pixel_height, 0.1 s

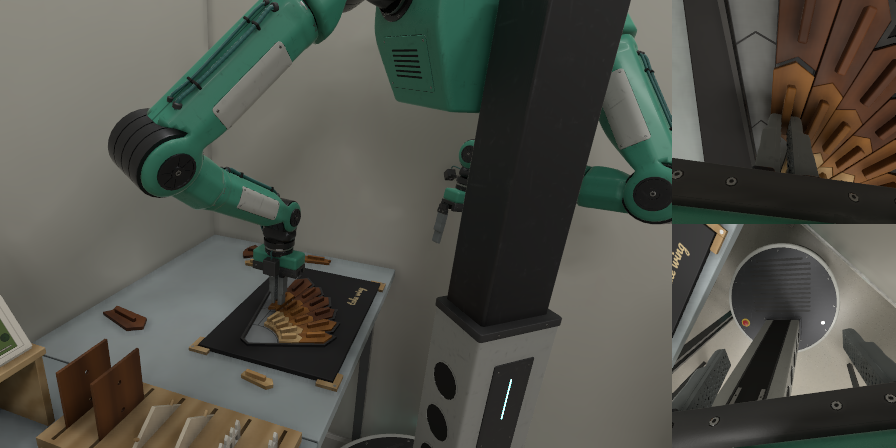R 321 382 996, -13 99 -8, 86 16 48, 110. L -102 520 893, 0 100 0, 92 0 -38, 7. Base. Camera 561, 2 34 94, 100 -7 0

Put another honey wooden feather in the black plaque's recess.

R454237179 L278297038500500500499 B500500500
